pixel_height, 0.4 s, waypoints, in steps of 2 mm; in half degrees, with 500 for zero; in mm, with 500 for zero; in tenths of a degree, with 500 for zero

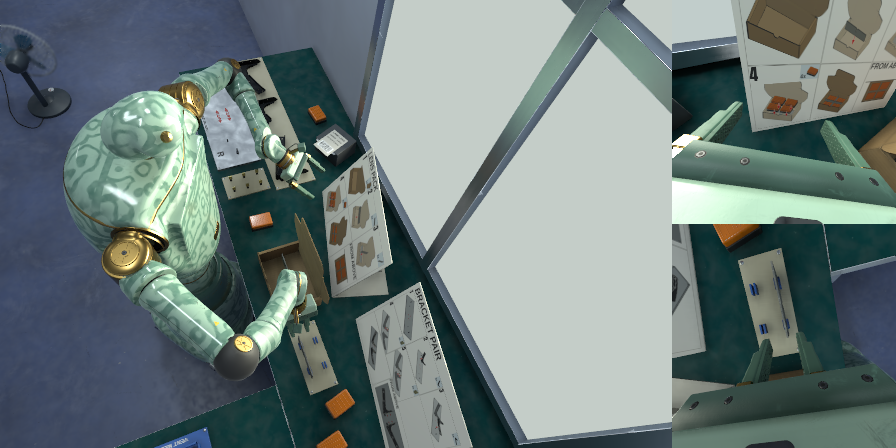R 7 1274 357, 13 95 -30, -93 1 -37, 34. L 42 1252 869, 78 57 -25, -30 0 -95, 110. Base. Camera 2177, 8 87 49, 100 -9 0

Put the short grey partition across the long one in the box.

R299336452499500500500 L315182463500500500500 B500500500
